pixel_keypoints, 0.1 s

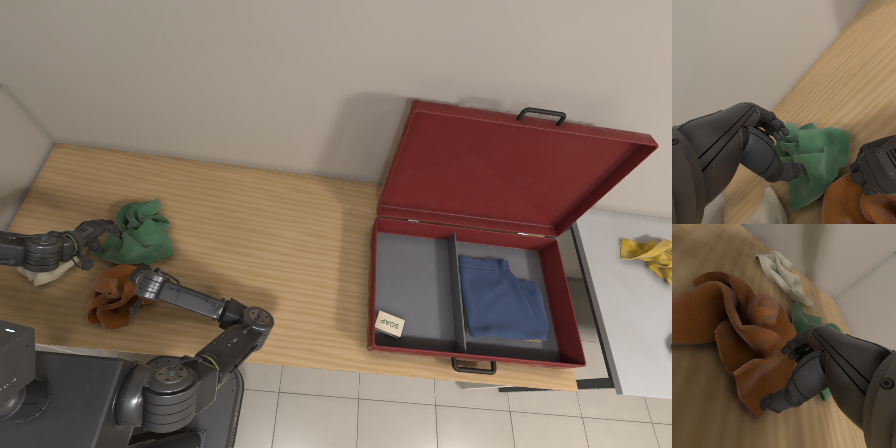R -598 197 1110, -12 44 89, -81 -57 17, 64, tips 13 1 105, 18 78 105, 3 77 105, -10 78 102, -23 79 90. L -635 48 987, -9 37 92, -27 88 -38, 41, tips 12 -13 104, 18 -66 105, 3 -66 105, -11 -66 102, -24 -68 91. Base. Camera 1965, 12 -44 -89

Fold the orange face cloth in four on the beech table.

R298576516322604515305583514t500500500i500500500m500500500r500499500l500500500 L251501500270537502279512499t500501500i500500500r500500500l500500500 B500500500
